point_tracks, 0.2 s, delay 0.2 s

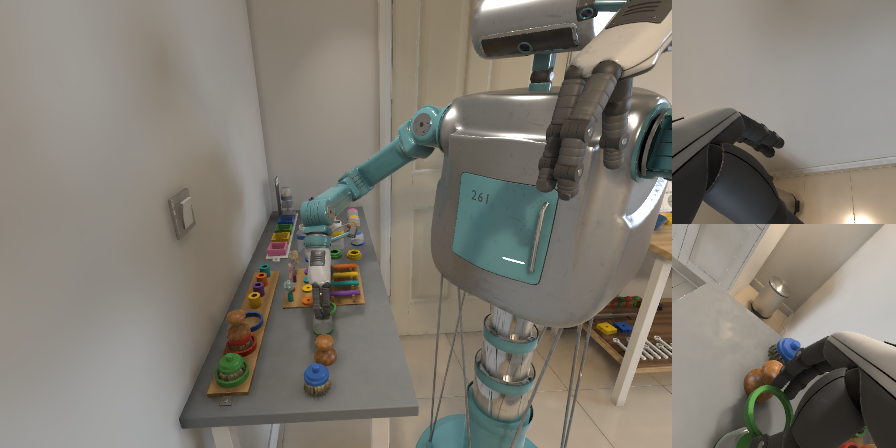R -27 194 817, 6 93 37, -9 38 -92, 48, tips 15 13 125, 24 76 125, 7 76 125. L 224 -51 308, 5 93 37, 82 -25 52, 96, tips 15 12 123, 21 -106 124, 4 -106 125. Base. Camera 570, -5 -93 -37
0: (319.7, 260.0, 0.773)
1: (325.5, 296.8, 0.849)
2: (321.9, 314.1, 0.786)
3: (0.015, 0.013, 0.125)
4: (0.024, 0.076, 0.125)
5: (0.007, 0.076, 0.125)
10: (620.5, 10.6, 0.264)
11: (613.0, 156.3, 0.338)
12: (554.4, 178.1, 0.278)
13: (0.015, 0.012, 0.123)
14: (0.021, -0.106, 0.124)
15: (0.004, -0.106, 0.125)
base: (0.000, 0.000, 0.000)

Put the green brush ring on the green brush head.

0: (279.9, 269.6, 0.724)
1: (290.7, 310.0, 0.792)
2: (280.6, 324.6, 0.745)
3: (0.015, 0.018, 0.124)
4: (0.023, 0.073, 0.125)
5: (0.007, 0.073, 0.124)
10: (620.5, 10.9, 0.264)
11: (613.0, 156.6, 0.338)
12: (554.4, 178.5, 0.278)
